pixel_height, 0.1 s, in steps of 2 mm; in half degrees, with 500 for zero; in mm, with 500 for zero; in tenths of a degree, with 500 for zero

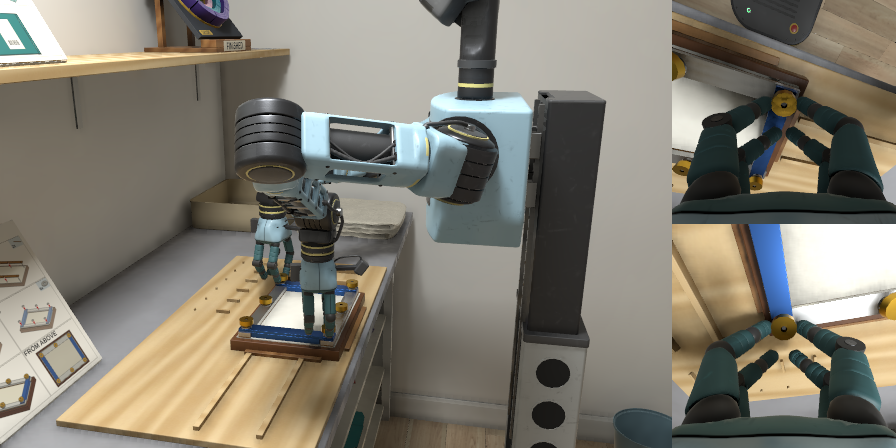R -138 512 1326, 0 100 0, -37 -1 -93, 23, tips 19 -19 131, 19 20 131, -19 13 129, -19 -14 130. L -32 513 1058, 0 100 -1, 9 -1 -100, 22, tips 19 19 131, 19 -19 131, -19 -10 127, -19 10 127. Base. Camera 1403, 0 29 96, 100 0 0

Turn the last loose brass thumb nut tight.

R273273445501492500509t500495500i500505500m500507501r500493501 L318325446500492500507t500504500i500496500m500496500r500505500 B500500500
